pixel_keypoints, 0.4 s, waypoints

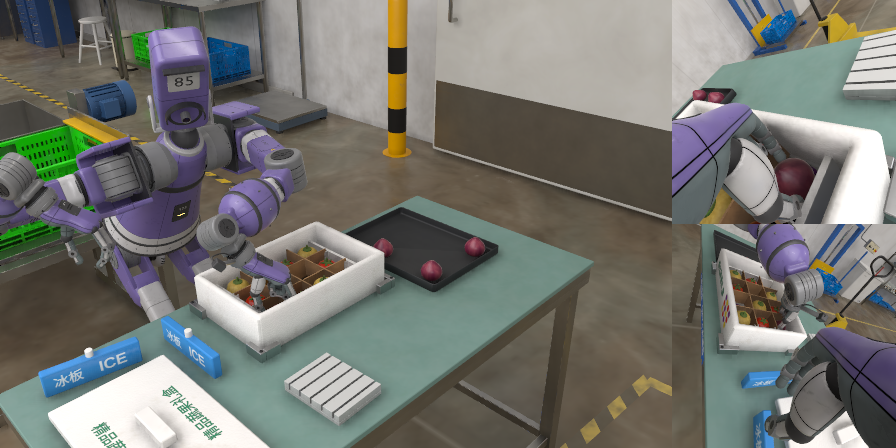R -501 68 1377, 4 89 46, 100 -8 6, 32, tips 15 23 124, 21 70 126, 4 70 126, -13 70 122. L -133 190 1497, 6 91 42, -99 9 -6, 27, tips 15 -19 124, 14 -77 125, 6 -45 63, -10 -44 55. Base. Camera 905, -4 -89 -46

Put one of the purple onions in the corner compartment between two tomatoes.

R243469500241550500270546500t500500500i500500500m500500500r500500500 L432537490426610490450607490t499504500i500499500m500500500r500500500 B500500500
